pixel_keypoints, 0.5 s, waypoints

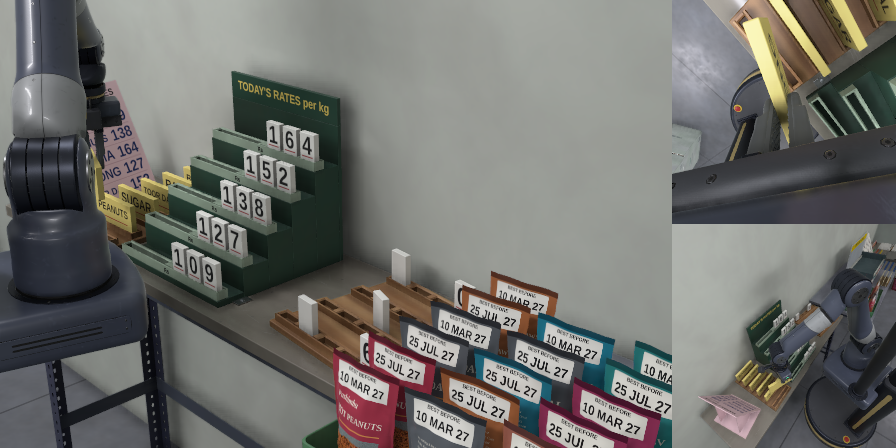R -457 -116 1932, 2 93 38, 94 -15 32, 11. Base. Camera 762, -2 -93 -37

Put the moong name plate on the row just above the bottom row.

R271317484273408490282411479 B500500500
